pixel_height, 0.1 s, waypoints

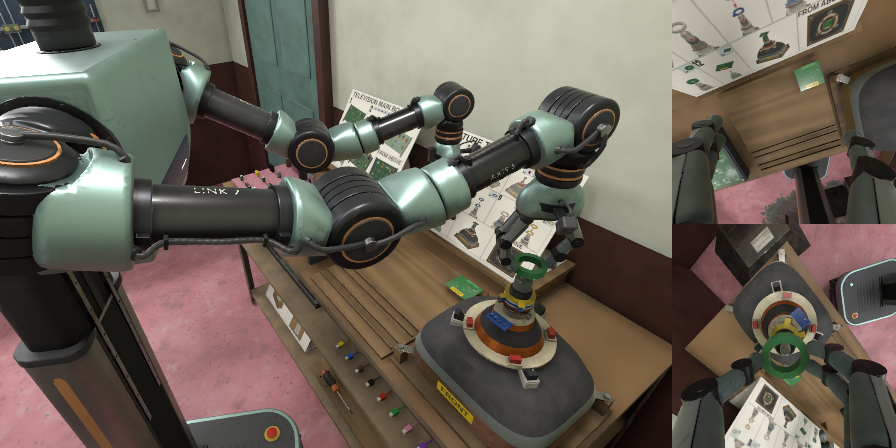R 300 416 492, 0 100 0, -99 0 10, 45, tips 0 -31 145, 12 32 146, -12 30 146. L 236 490 828, 0 100 0, 14 0 -99, 126, tips 0 75 145, 12 -74 147, -12 -74 147. Base. Camera 760, -2 56 83, 100 4 0

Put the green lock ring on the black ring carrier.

R526265327500499500486t500519494i500483496m500484496 L440196270500500500500 B500500499
